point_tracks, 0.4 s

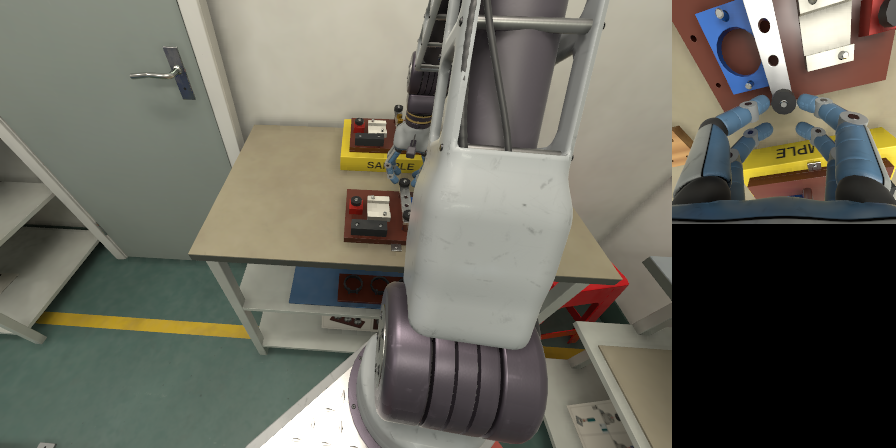R 181 -124 746, 0 67 75, -96 -21 19, 30, tips 18 -23 146, 18 23 146, -18 22 146, -18 -22 146. Base. Camera 543, 0 -67 -74
0: (414.5, 133.4, 0.656)
1: (414.8, 176.8, 0.741)
2: (395.4, 173.4, 0.750)
3: (0.018, -0.023, 0.146)
4: (0.018, 0.023, 0.146)
5: (-0.018, 0.022, 0.146)
6: (-0.018, -0.022, 0.146)
base: (0.000, 0.000, 0.000)

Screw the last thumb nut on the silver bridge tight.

0: (407.3, 134.1, 0.654)
1: (404.7, 171.8, 0.755)
2: (392.0, 179.9, 0.733)
6: (-0.018, -0.021, 0.146)
